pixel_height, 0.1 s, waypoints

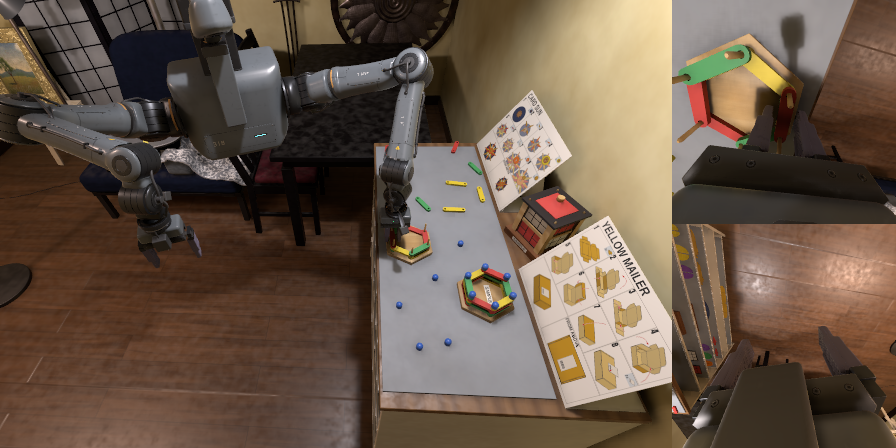R -441 733 556, 0 100 0, -96 0 -28, 94. L 154 957 786, 0 100 0, -100 0 1, 32. Base. Camera 1011, -3 75 66, 100 4 0

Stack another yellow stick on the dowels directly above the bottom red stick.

L392234061501500500500 B500500500
